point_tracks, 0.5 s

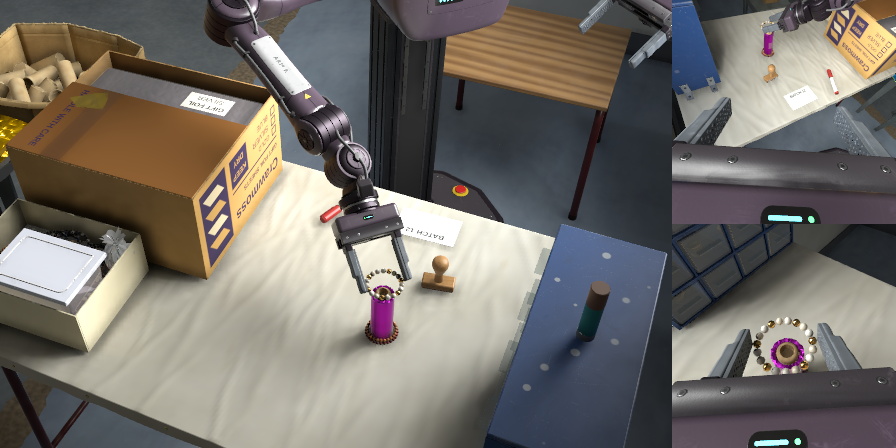R 82 94 1412, 30 94 -17, -94 25 -24, 70. L 484 -321 1476, -71 70 8, -56 -62 54, 110. Camera 1958, -1 -71 -71
0: (361.9, 212.2, 1.432)
1: (407.6, 271.6, 1.422)
2: (358.8, 285.9, 1.401)
10: (658.6, -7.8, 1.467)
11: (582.2, 23.3, 1.511)
12: (636.7, 60.4, 1.441)

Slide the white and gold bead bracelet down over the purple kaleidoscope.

0: (360.8, 227.3, 1.457)
1: (403.5, 286.5, 1.446)
2: (360.1, 299.3, 1.427)
10: (658.5, -7.9, 1.467)
11: (582.1, 23.3, 1.511)
12: (636.6, 60.3, 1.441)
